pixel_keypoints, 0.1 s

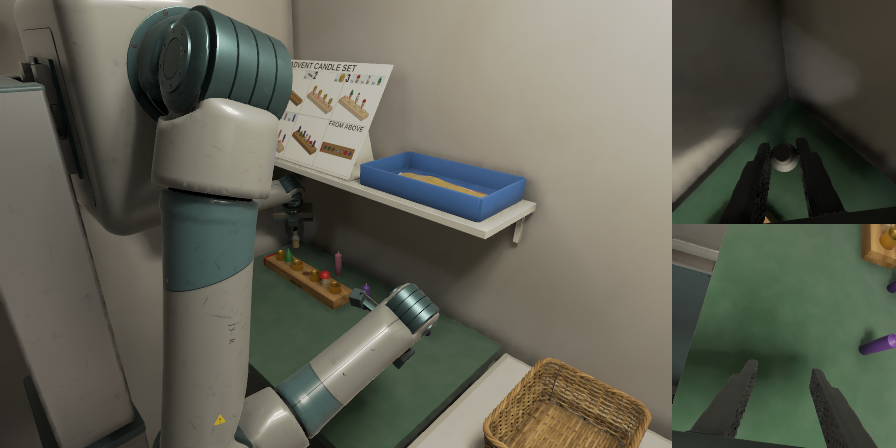R 67 291 841, -18 60 78, 72 -46 52, 59. L -144 44 1483, -2 59 81, 100 -3 5, 28. Base. Camera 705, 0 -91 -41

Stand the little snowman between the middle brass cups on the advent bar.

R548680500 L459485481465516483454516482 B500500500
